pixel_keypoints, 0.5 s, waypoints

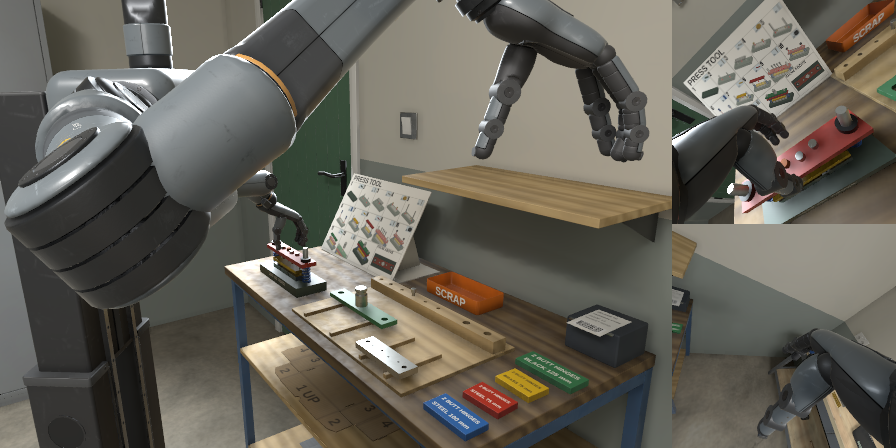R 199 -74 481, 3 96 27, 100 0 -9, 96, tips 17 -13 122, 29 106 123, 6 107 125, -18 107 121. L -139 59 1564, 3 96 26, -86 16 -49, 60, tips 16 -8 124, 27 -85 125, 6 -85 125, -16 -85 121. Base. Camera 590, -3 -96 -27

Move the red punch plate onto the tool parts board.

R721175498 L451478501444539503464532500t501491499i499505500m500503500r500502500 B500500500
